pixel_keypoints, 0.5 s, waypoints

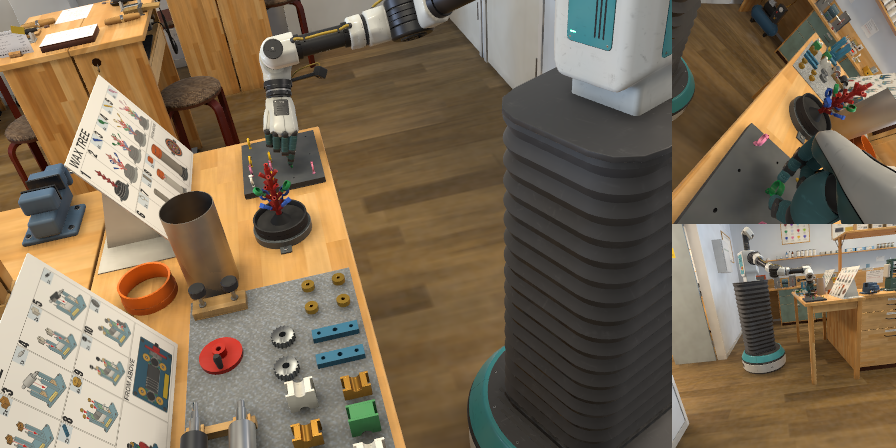R -109 -159 1491, 0 81 59, 14 59 -80, 6, tips 15 32 124, 15 62 125, 6 44 68, -10 41 60, -22 41 54. Base. Camera 1657, -16 -78 -60

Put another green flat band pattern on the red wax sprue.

R442316479450381482449388486t500503499i501496499m500500500r500500501l501499501
